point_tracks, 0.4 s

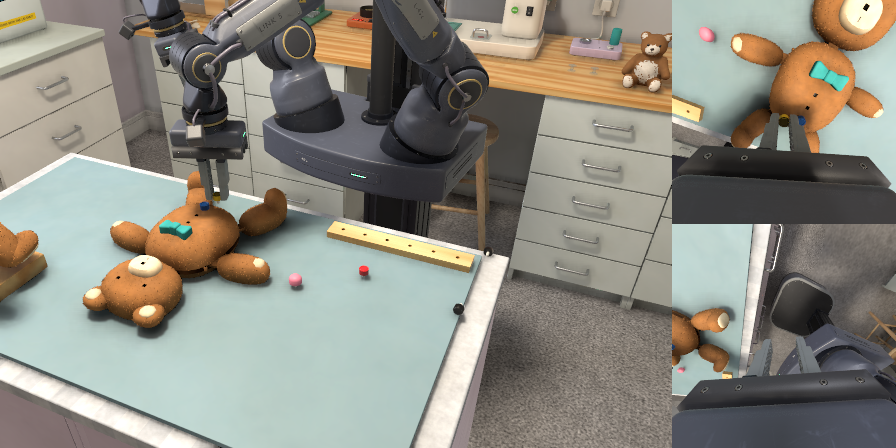R -285 -273 1192, 26 80 54, 3 -56 83, 33. L -199 -54 978, 1 83 56, -100 -3 6, 14. Base. Camera 625, 0 -83 -56
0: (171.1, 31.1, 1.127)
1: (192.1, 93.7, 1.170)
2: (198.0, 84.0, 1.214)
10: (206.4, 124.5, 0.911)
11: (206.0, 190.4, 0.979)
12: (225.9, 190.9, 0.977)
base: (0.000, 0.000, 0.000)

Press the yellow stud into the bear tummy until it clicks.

10: (182.9, 130.0, 0.910)
11: (187.4, 195.8, 0.977)
12: (199.2, 196.2, 0.976)
